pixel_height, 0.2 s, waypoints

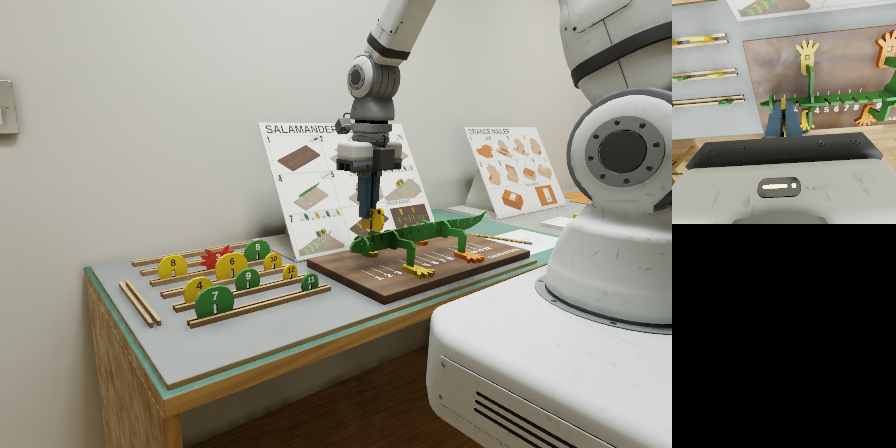R 60 164 765, 0 100 1, 79 0 61, 4. Base. Camera 293, 1 24 97, 100 -2 0

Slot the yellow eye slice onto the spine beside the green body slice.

R366215120499501499496 B500500500
